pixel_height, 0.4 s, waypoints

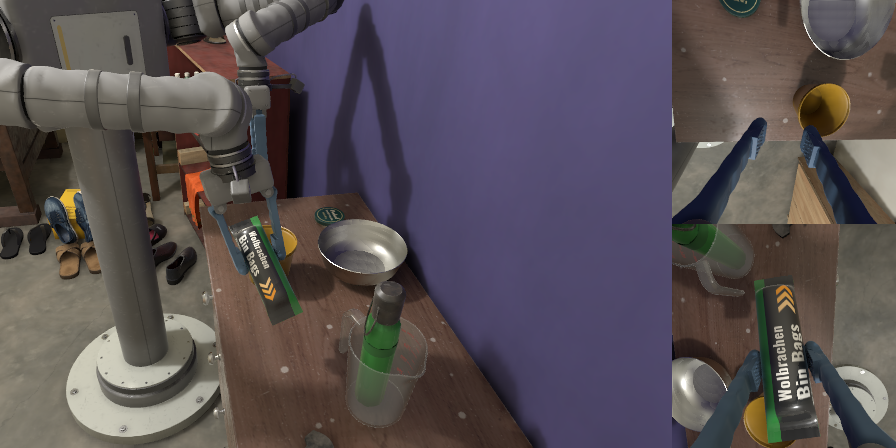R -84 479 597, 25 96 -9, -87 18 -45, 49. L -123 458 889, 10 97 -22, 26 -24 -93, 42. Camera 673, 5 56 83, 100 -9 0

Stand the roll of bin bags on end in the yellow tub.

R260188287551522510491 L259162215
